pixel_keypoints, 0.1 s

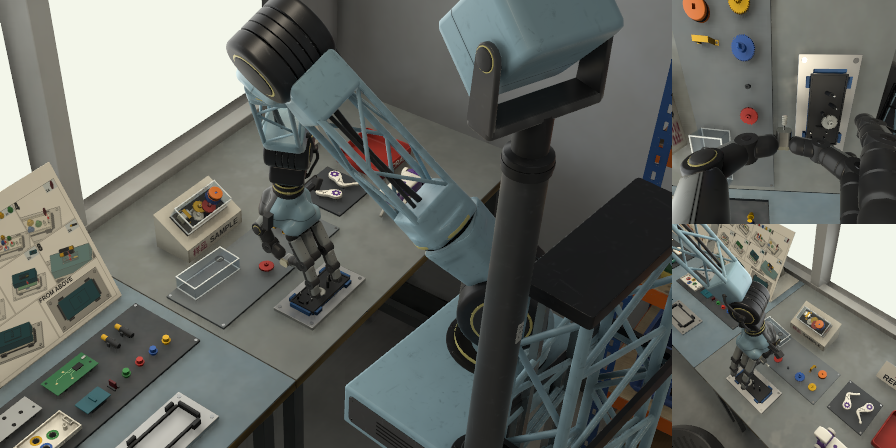R -97 70 2075, -5 76 65, 78 43 -45, 12, tips 0 -19 158, 30 100 175, 0 16 160, -30 95 176. Camera 2237, 1 -78 -63

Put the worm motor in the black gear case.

R464505489458572488466578491t500506497i500500500m500490495r500500500
